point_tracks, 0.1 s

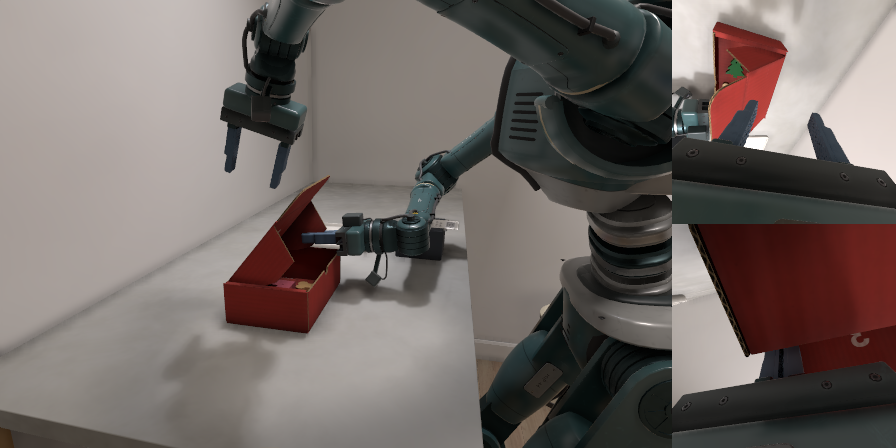R -55 27 895, -96 2 29, -28 22 -93, 2. L -129 -82 686, -27 81 53, -94 -34 4, 64. Base. Camera 362, 0 -96 -27
0: (365.8, 235.5, 0.861)
1: (309.8, 235.0, 0.906)
2: (306.1, 237.8, 0.885)
10: (266.5, 96.4, 0.623)
11: (227.0, 161.5, 0.688)
12: (277.5, 179.5, 0.684)
base: (0.000, 0.000, 0.000)

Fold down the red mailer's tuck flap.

0: (365.7, 236.0, 0.862)
1: (309.9, 235.9, 0.908)
2: (306.0, 238.9, 0.886)
10: (278.4, 93.3, 0.672)
11: (245.0, 159.2, 0.733)
12: (291.6, 173.7, 0.719)
